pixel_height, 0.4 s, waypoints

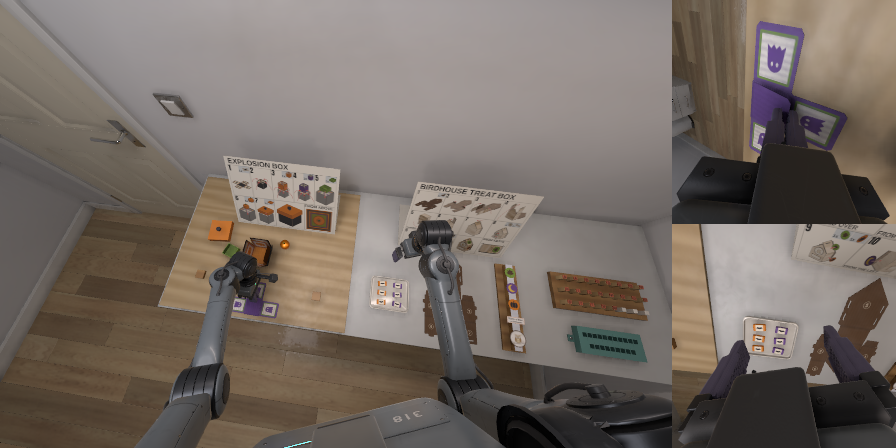R 247 788 198, 0 100 0, 98 0 20, 94. L -310 957 74, -7 91 -41, 14 42 90, 7. Base. Camera 990, 0 93 36, 100 0 0

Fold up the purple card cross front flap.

R409254202 L254297030502500500499 B500500500
